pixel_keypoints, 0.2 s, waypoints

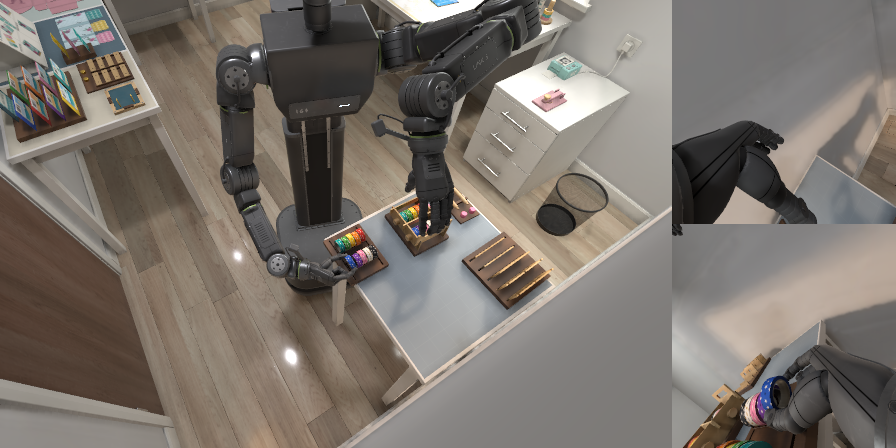R 38 114 1041, 86 -41 31, 51 73 -46, 23, tips 12 15 104, 12 64 105, 5 38 53, -9 35 47, -18 35 43. L 151 -28 672, -1 54 84, -21 -83 52, 81, tips 13 10 103, 18 -89 104, 3 -90 105, -11 -90 102, -24 -88 86. Base. Camera 986, 1 -54 -84

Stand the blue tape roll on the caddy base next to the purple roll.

R475586501508553499513564506t501515497i501485497m500500501r500500500l501499501 L594412500571445500588510500 B500500500
